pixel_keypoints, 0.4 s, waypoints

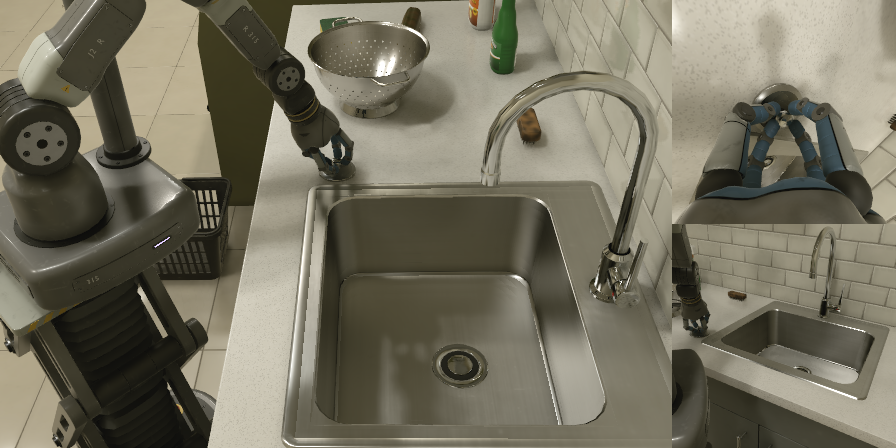R -2 -115 1321, 39 55 74, 91 -7 -42, 18, tips 0 -15 124, 16 0 124, 0 17 124, -16 0 124. Camera 1695, -4 -77 -64

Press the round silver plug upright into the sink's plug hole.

R471335498493402495504400500t500509495i488500493m500486493r512500493
